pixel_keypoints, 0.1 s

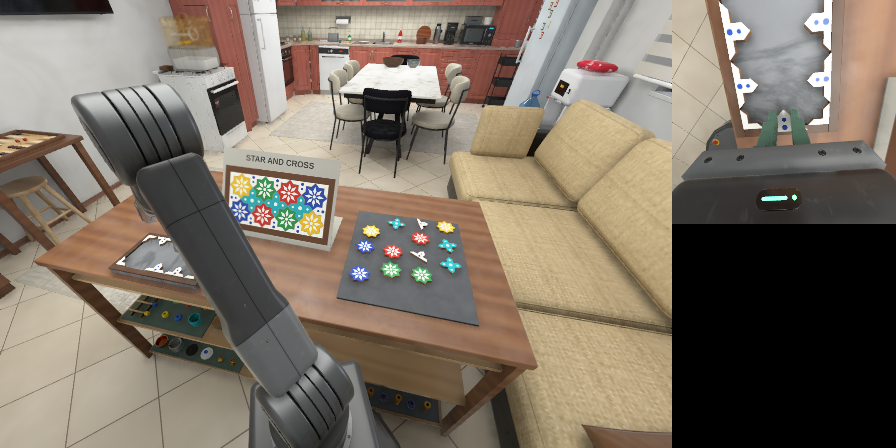R -421 102 791, -18 73 66, 21 -62 75, 18. Base. Camera 633, 0 -77 -64

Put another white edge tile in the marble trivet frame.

R356509508362555512367545503 B500500500
